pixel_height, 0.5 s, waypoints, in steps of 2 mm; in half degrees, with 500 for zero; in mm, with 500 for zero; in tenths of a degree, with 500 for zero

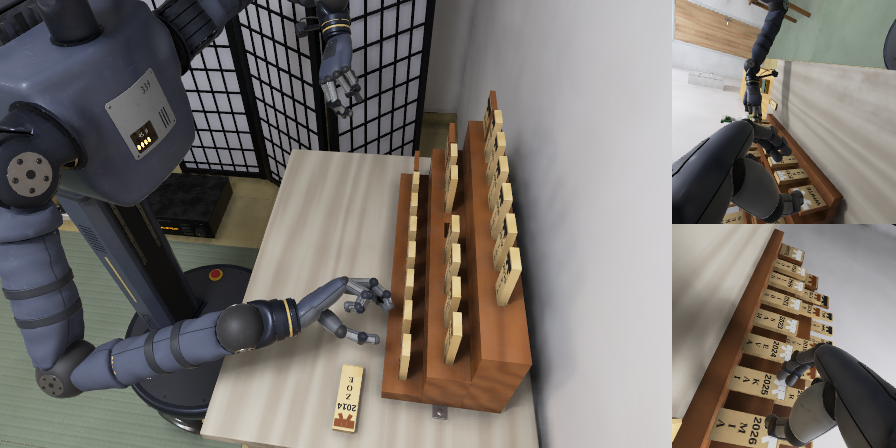R 36 681 375, 90 30 -32, 39 -20 90, 44, tips 15 18 124, 23 76 125, 7 77 126, -10 40 65, -22 39 59. L 5 587 848, 48 84 -24, 45 0 89, 44, tips 15 -17 124, 24 -76 125, 7 -76 125, -9 -40 66, -21 -39 59. Base. Camera 1585, -4 76 65, 100 5 0

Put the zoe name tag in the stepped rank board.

R355349446546543532499t500500500i500500500r500500501l500500500 L351103499500500500501t500500500i500500500m500500500r500500499l500500500 B500500500
